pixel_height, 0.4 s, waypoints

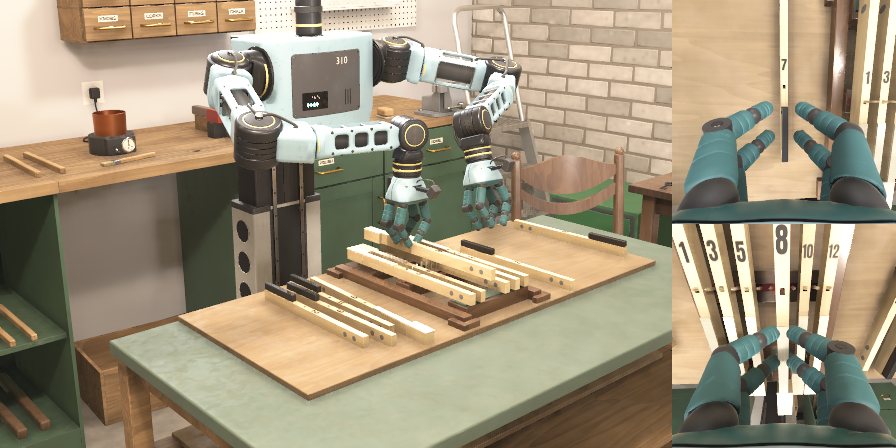R 135 546 1711, -1 100 -3, -78 -3 -62, 5, tips 19 -12 130, 19 10 130, -19 10 130, -19 -12 130. L 328 546 1820, 16 94 -30, -79 -6 -62, 22, tips 19 19 131, 19 -19 131, -19 -19 132, -19 19 131. Base. Camera 652, -1 29 96, 100 2 0

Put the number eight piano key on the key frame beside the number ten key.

R405242097496500497495t500523488i500464473m500466476r500536474 L490221106500500500501t500500501i500500500m500500500r500500500 B500500500
